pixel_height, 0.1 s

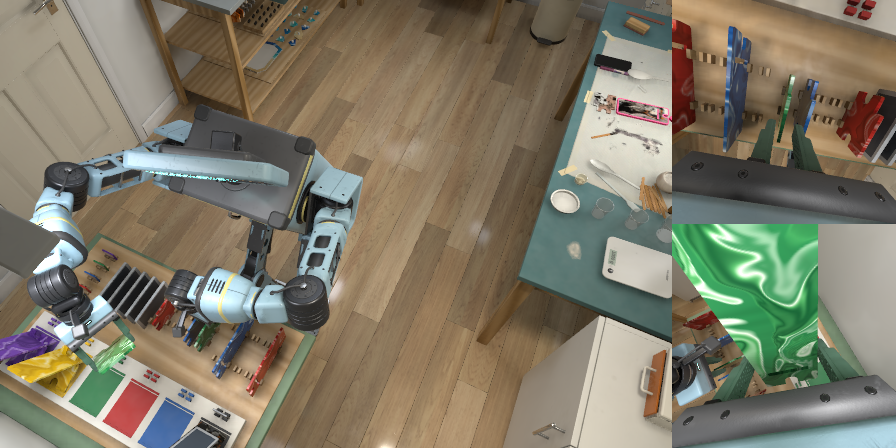R -516 1092 323, 31 87 -38, -67 -9 -74, 81. L -376 1290 469, -1 100 -1, -90 0 45, 24. Base. Camera 1417, -1 86 51, 100 1 0

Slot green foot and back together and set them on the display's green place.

R111350325501501498490 L203319122
